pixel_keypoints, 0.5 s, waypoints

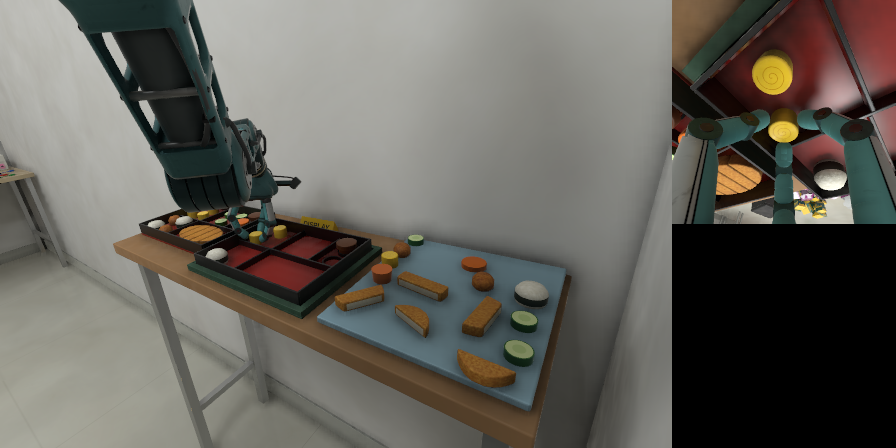R -188 20 825, -7 91 40, -21 38 -90, 34, tips 0 -26 152, 21 12 152, -22 13 152. Base. Camera 345, -9 -92 -38

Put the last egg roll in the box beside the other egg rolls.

R417411477425480483413495474t500499500i502501500m499501500 B500500500
